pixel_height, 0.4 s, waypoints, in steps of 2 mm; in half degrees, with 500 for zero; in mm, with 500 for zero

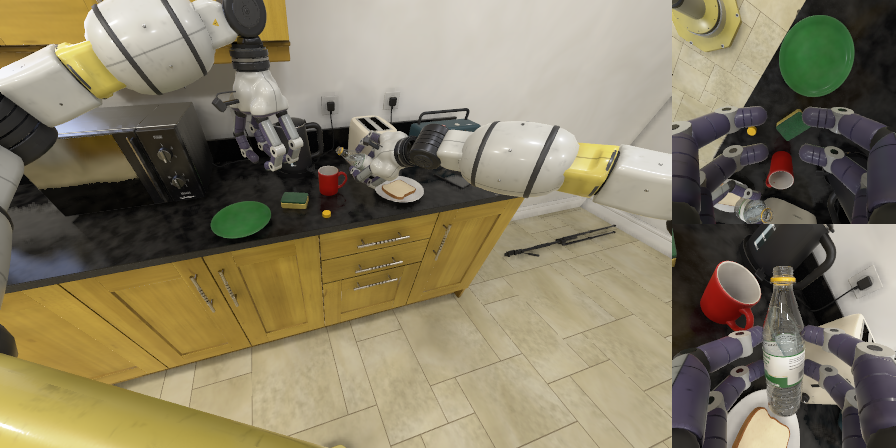R 103 417 842, -42 50 76, 31 -70 64, 51, tips 29 -38 234, 29 39 234, -29 38 234, -29 -39 234. L -195 325 652, 0 100 0, -75 0 66, 45, tips 29 36 211, 29 -35 211, -29 -35 211, -29 35 211. Camera 1450, 0 66 75, 100 0 0

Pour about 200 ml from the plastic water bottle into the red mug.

R356162516501502494485t500520494i500472491m500472491r500528491 L270162563500500500501t500500500i500500500m500500500r500500500
